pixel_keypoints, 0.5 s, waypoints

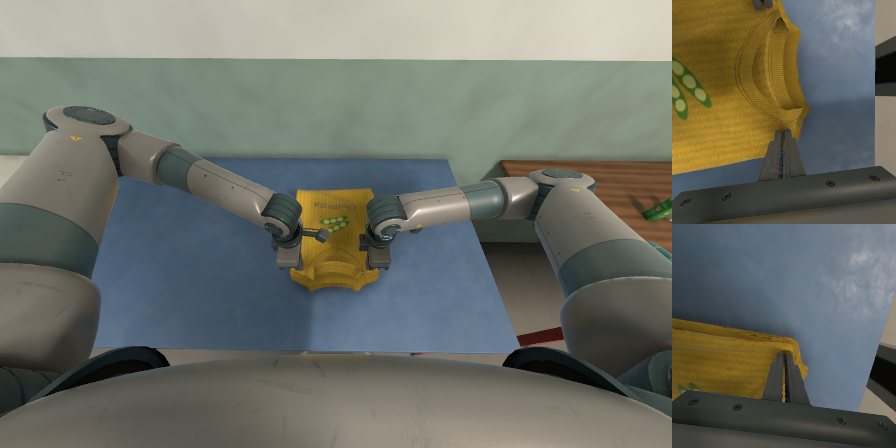R 103 123 677, 0 55 84, 0 84 -55, 5. L -112 124 677, 0 56 83, 0 83 -56, 4. Base. Head 0 56. Camera 712, 0 -56 -83

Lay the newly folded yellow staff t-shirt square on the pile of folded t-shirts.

R540531482533552488534567480 L455532484461568483463552491 B500500499 E501500
